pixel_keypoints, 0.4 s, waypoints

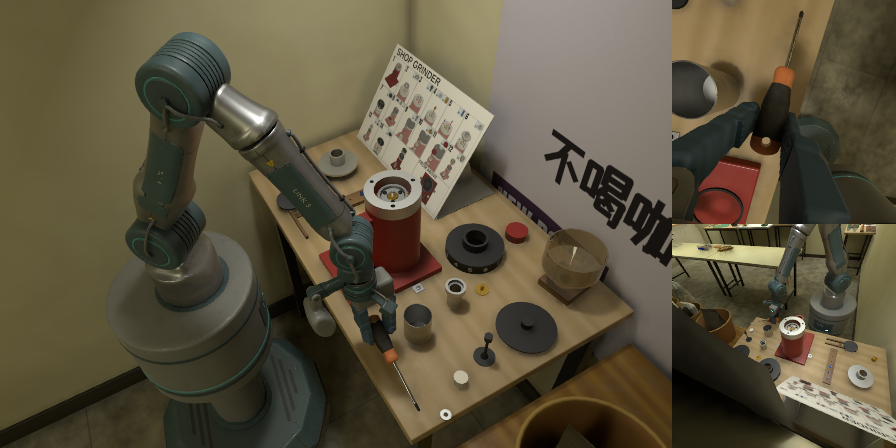R 70 226 1042, 17 78 60, -89 38 -24, 32. Base. Camera 980, -10 -68 -73

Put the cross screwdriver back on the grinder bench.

R528627526541668536522681538 B500501500
